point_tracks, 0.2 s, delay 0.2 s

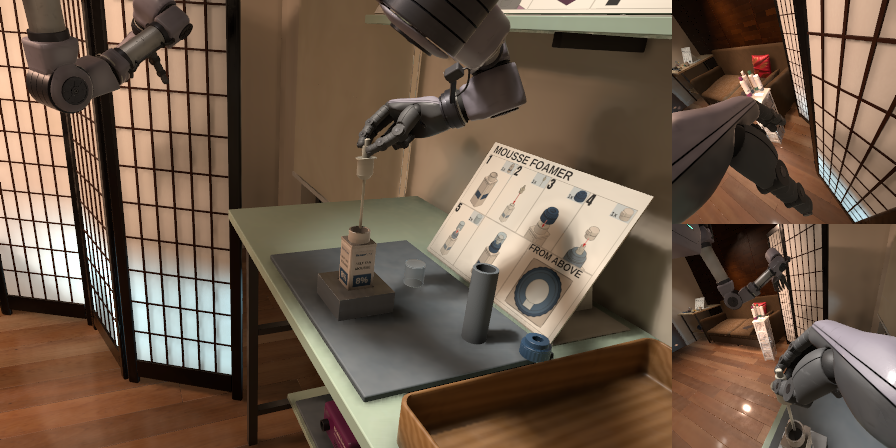R 55 -131 870, -73 68 -3, -47 -47 75, 5, tips 15 36 123, 21 57 125, 5 55 125, -12 43 56, -28 40 51. L -496 -382 1345, 7 76 64, 94 17 -30, 96, tips 15 12 123, 26 -105 124, 5 -106 125, -16 -106 122, -40 -102 103. Base. Camera 495, 6 -93 -36
0: (419.5, 97.3, 0.874)
1: (371.5, 147.9, 0.861)
2: (364.0, 142.7, 0.880)
3: (0.015, 0.036, 0.123)
4: (0.021, 0.057, 0.125)
5: (0.005, 0.055, 0.125)
6: (-0.012, 0.043, 0.056)
7: (-0.028, 0.040, 0.051)
10: (130.2, 30.4, 1.268)
11: (163.6, 78.6, 1.327)
12: (126.8, 74.6, 1.363)
13: (0.015, 0.012, 0.123)
14: (0.026, -0.105, 0.124)
15: (0.005, -0.106, 0.125)
16: (-0.016, -0.106, 0.122)
17: (-0.040, -0.102, 0.103)
base: (0.000, 0.000, 0.000)

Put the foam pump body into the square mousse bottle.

0: (416.9, 134.8, 0.892)
1: (367.7, 183.3, 0.884)
2: (361.9, 178.0, 0.899)
3: (0.017, 0.053, 0.117)
4: (0.020, 0.047, 0.121)
5: (0.005, 0.046, 0.120)
6: (-0.012, 0.043, 0.055)
7: (-0.027, 0.040, 0.051)
10: (130.1, 30.4, 1.268)
11: (163.5, 78.5, 1.327)
12: (126.8, 74.6, 1.363)
